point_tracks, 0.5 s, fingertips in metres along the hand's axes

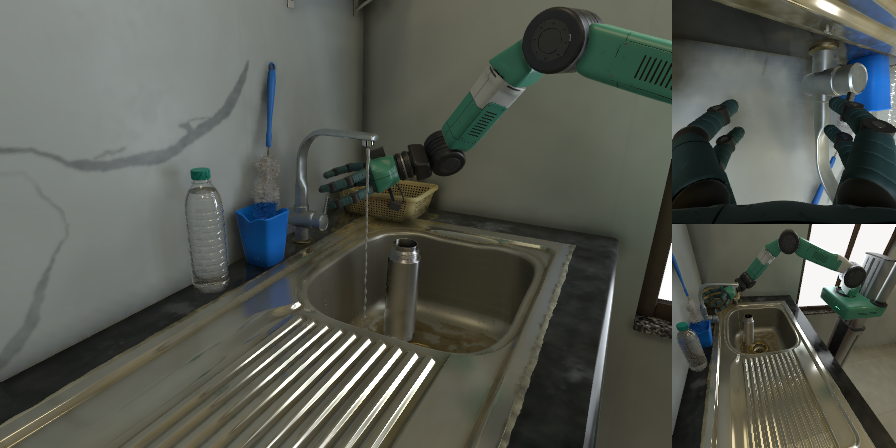R -13 -76 1037, -95 28 15, -5 33 -94, 100, tips 18 -58 146, 18 58 147, -18 58 147, -18 -58 146. Camera 1191, 0 -94 -33
0: (382.7, 171.2, 1.020)
1: (330.6, 180.9, 1.094)
2: (327.5, 195.7, 0.980)
3 thumb: (0.018, -0.058, 0.146)
4 index: (0.018, 0.058, 0.147)
5 middle: (-0.018, 0.058, 0.147)
6 ring: (-0.018, -0.058, 0.146)

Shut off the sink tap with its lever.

0: (377.8, 168.0, 1.000)
1: (325.3, 178.0, 1.075)
2: (321.2, 192.9, 0.962)
3 thumb: (0.018, -0.059, 0.146)
4 index: (0.018, 0.059, 0.146)
